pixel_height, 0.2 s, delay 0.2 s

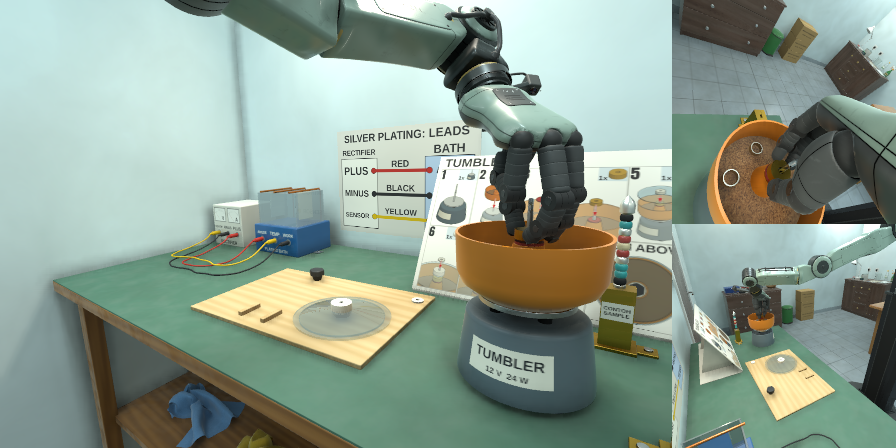R 218 83 404, 1 100 -1, 16 -1 -99, 22, tips 18 34 148, 31 75 150, 8 75 150, -14 52 67. Camera 272, -1 18 98, 100 4 0

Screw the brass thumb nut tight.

R529223189500482500502t500499500i500501500m500501500r500500500
